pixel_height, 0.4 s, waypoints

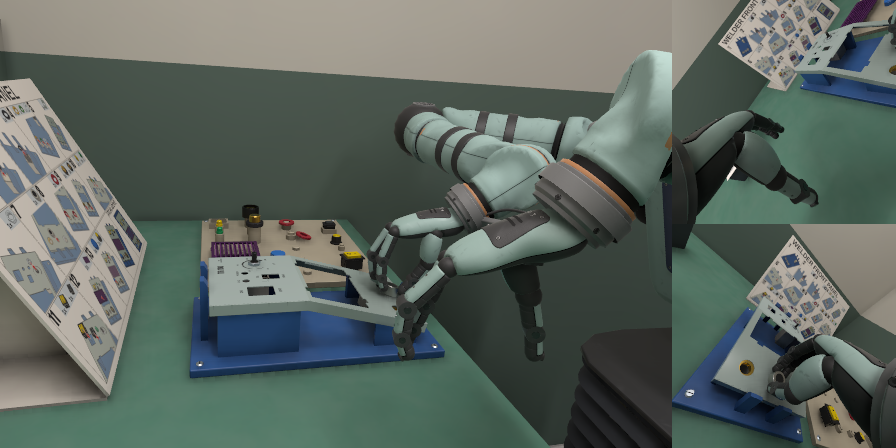R 88 247 568, -27 96 -7, -96 -27 5, 13, tips 13 27 104, 20 51 105, 6 53 106. L 114 190 332, 0 100 0, 100 0 -2, 81, tips 13 10 103, 17 -88 105, 3 -88 105. Base. Camera 294, 2 29 96, 100 -7 0

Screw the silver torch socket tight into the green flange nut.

R393283046504487501501t500499500i500501500m500501500 L469343103t500501500i500500500m500500500
